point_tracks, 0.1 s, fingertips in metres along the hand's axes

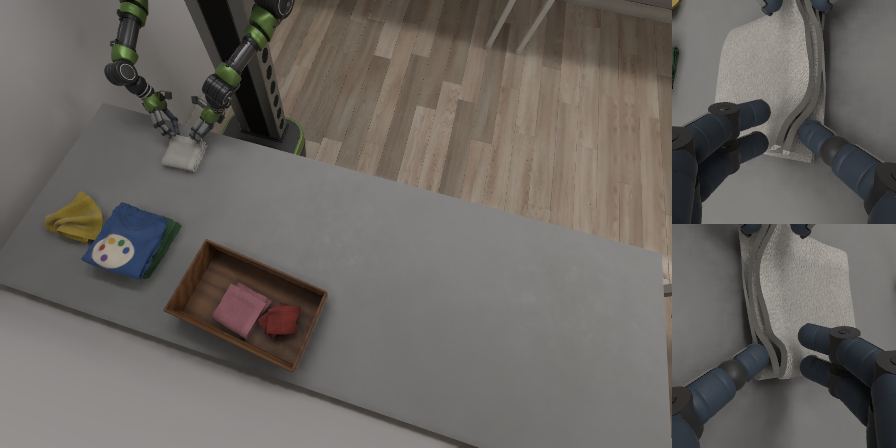R -623 -351 1197, 40 84 37, -15 45 -88, 19, tips 0 -19 145, 12 18 146, -12 17 146. L -522 -331 1189, -64 64 43, 14 -45 88, 18, tips 0 18 145, 12 -17 147, -12 -17 146. Base. Camera 1835, 1 -34 -94
0: (153.0, 100.4, 1.153)
1: (175.2, 130.3, 1.214)
2: (169.1, 132.3, 1.180)
3 thumb: (0.000, -0.019, 0.145)
4 index: (0.012, 0.018, 0.146)
5 middle: (-0.012, 0.017, 0.146)
10: (212.5, 111.0, 1.137)
11: (200.3, 135.0, 1.206)
12: (195.0, 137.1, 1.172)
13 thumb: (0.000, 0.018, 0.145)
14 index: (0.012, -0.017, 0.147)
15 middle: (-0.012, -0.017, 0.146)
base: (0.000, 0.000, 0.000)

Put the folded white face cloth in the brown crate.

0: (152.9, 97.6, 1.153)
1: (175.1, 127.6, 1.214)
2: (169.0, 129.5, 1.180)
10: (213.7, 108.4, 1.136)
11: (201.4, 132.5, 1.205)
12: (196.1, 134.6, 1.171)
14 index: (0.012, -0.018, 0.147)
